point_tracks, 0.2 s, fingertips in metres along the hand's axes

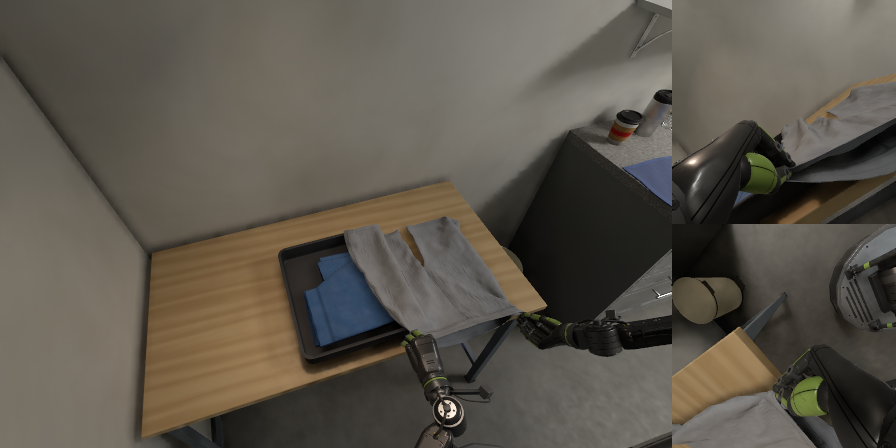R 565 273 1053, -51 -40 76, 20 81 55, 0, tips 14 46 123, 22 51 126, 4 51 126, -12 47 122, -27 48 109. L 223 317 961, -8 5 100, 19 98 -3, 0, tips 12 -43 123, 21 -49 125, 4 -52 127, -12 -47 122, -27 -49 109. Base. Camera 1029, -4 -66 -75
0: (566.2, 341.7, 0.962)
1: (526.0, 312.9, 1.048)
2: (525.3, 317.3, 1.059)
3 thumb: (0.014, 0.046, 0.123)
4 index: (0.022, 0.051, 0.126)
5 middle: (0.004, 0.051, 0.126)
6 ring: (-0.012, 0.047, 0.122)
7 little: (-0.027, 0.048, 0.109)
10: (433.3, 354.4, 0.842)
11: (418.2, 343.8, 0.961)
12: (416.7, 336.5, 0.962)
13 thumb: (0.012, -0.043, 0.123)
14 index: (0.021, -0.049, 0.125)
15 middle: (0.004, -0.052, 0.127)
16 ring: (-0.012, -0.047, 0.122)
17 little: (-0.027, -0.049, 0.109)
base: (0.000, 0.000, 0.000)

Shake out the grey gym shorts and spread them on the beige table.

0: (567.3, 345.5, 0.961)
1: (526.9, 316.5, 1.048)
2: (526.3, 321.0, 1.059)
3 thumb: (0.022, 0.084, 0.098)
4 index: (0.018, 0.024, 0.111)
5 middle: (0.005, 0.036, 0.118)
10: (434.4, 357.7, 0.840)
11: (419.4, 347.7, 0.959)
12: (417.9, 340.3, 0.960)
13 thumb: (0.022, -0.084, 0.096)
14 index: (0.018, -0.024, 0.110)
15 middle: (0.005, -0.034, 0.117)
16 ring: (-0.012, -0.048, 0.122)
